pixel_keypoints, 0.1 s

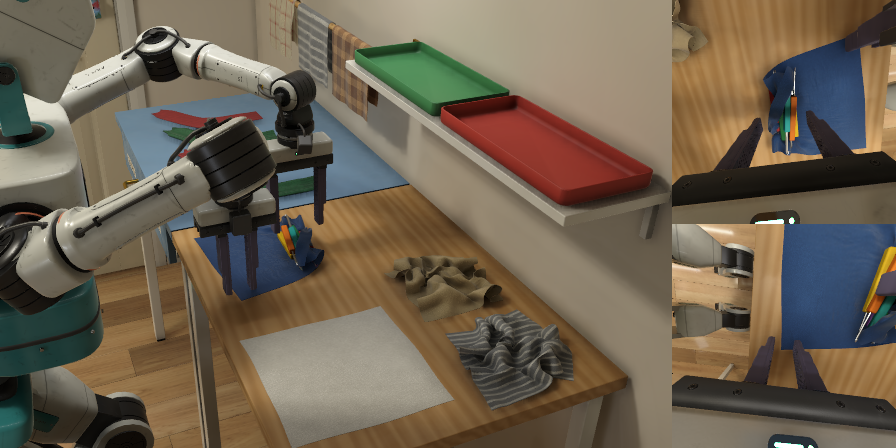R -168 103 1319, 0 87 50, 92 -19 34, 32. L -73 -6 1437, 0 87 50, -92 19 -34, 76. Base. Camera 1554, 0 -87 -50

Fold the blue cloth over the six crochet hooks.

R399498500 L460400502439491502483479501 B500500500
